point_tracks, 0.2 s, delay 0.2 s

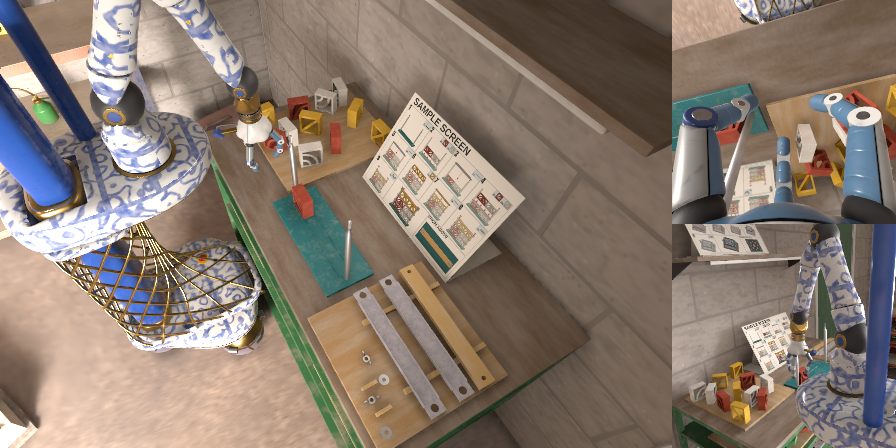R -209 -190 1183, 2 53 85, 25 -83 51, 66, tips 0 -41 147, 36 21 146, -36 20 147. Base. Camera 992, 0 -58 -81
0: (251.9, 123.5, 1.081)
1: (254.5, 166.6, 1.161)
2: (265.1, 143.5, 1.205)
3: (0.000, -0.041, 0.147)
4: (0.036, 0.021, 0.146)
5: (-0.036, 0.020, 0.147)
base: (0.000, 0.000, 0.000)

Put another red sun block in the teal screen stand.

0: (287.2, 98.3, 1.128)
1: (286.5, 141.7, 1.206)
2: (298.8, 121.3, 1.250)
